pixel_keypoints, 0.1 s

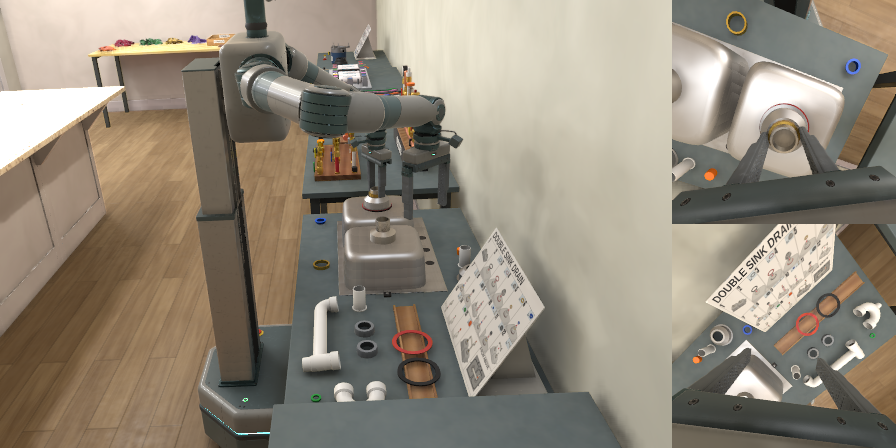R 236 -44 1571, 4 91 41, -77 29 -57, 119. L 148 -119 2169, 4 91 42, -49 -35 80, 56. Base. Camera 984, -4 -91 -42

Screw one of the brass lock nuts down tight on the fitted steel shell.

R589409500 L539403500540445500539455501 B500500500
